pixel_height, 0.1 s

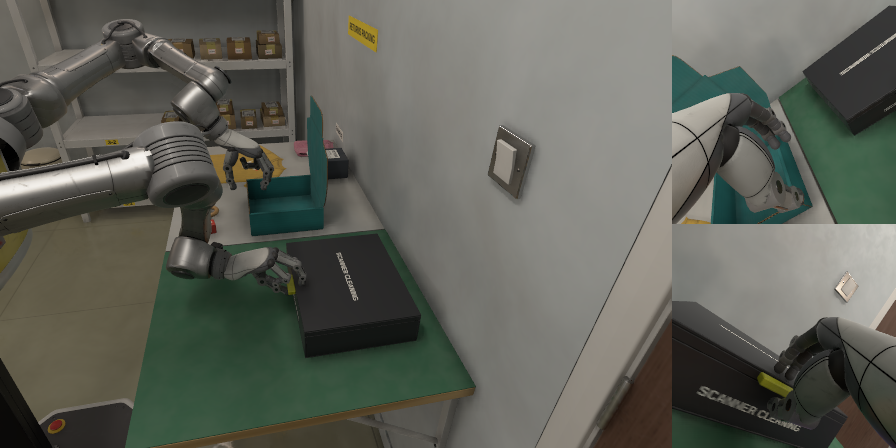R -86 626 735, 70 72 -3, 71 -70 -3, 31, tips 15 28 134, 26 76 136, 7 76 135, -11 43 71. L -215 501 977, 0 100 0, -98 0 -22, 59, tips 12 -13 134, 26 -88 136, 6 -88 135, -11 -43 71. Base. Camera 701, 1 53 85, 100 -2 0

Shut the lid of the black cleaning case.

R280279090500500502520t498489500i500512499m500510499r500500499 L247183201500500500499t500500500i500500500m500500500r500500500 B500500500
